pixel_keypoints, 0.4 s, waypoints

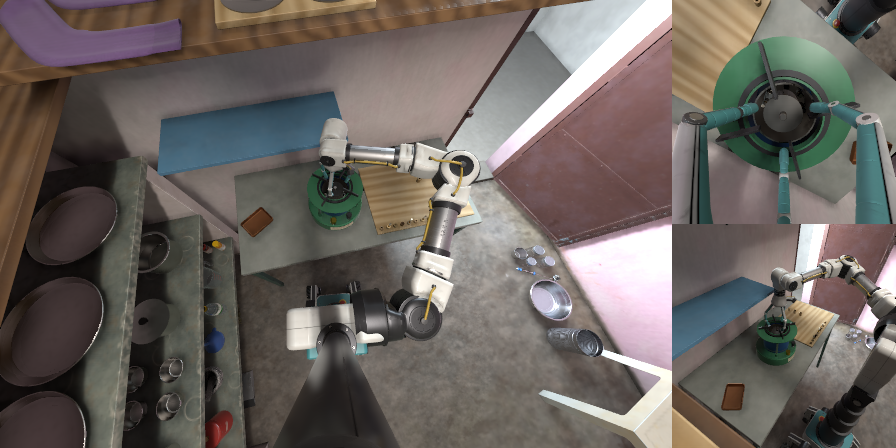R -5 -174 971, 0 36 93, -96 26 -9, 90, tips 0 -51 199, 45 25 199, -45 26 199. Base. Camera 1077, 0 -36 -93

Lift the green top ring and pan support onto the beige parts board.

R498420530511438527484448526t500489500i509506500m491506500 B500501500
